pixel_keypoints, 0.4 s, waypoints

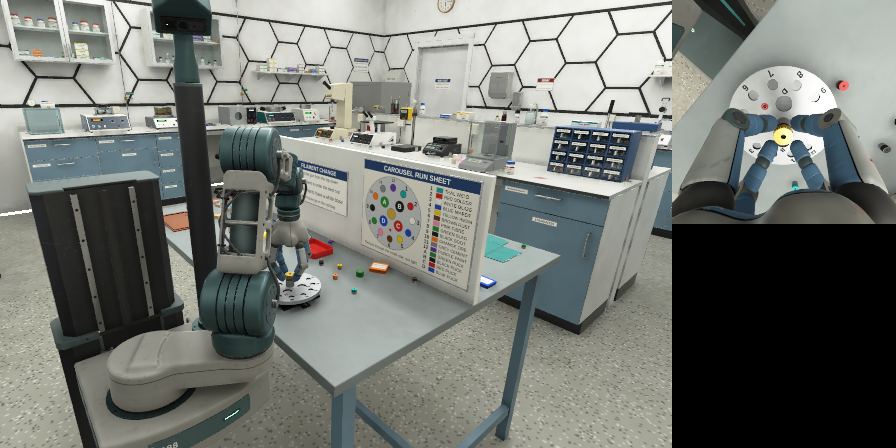R -127 134 1082, -2 94 33, 75 -21 63, 32, tips 0 -25 158, 25 0 157, 0 26 157, -25 0 157. Base. Camera 1407, 2 -94 -33

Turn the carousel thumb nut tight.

R453510499453578492454565507t500500500i500500500m500500500r500500500 B500500500
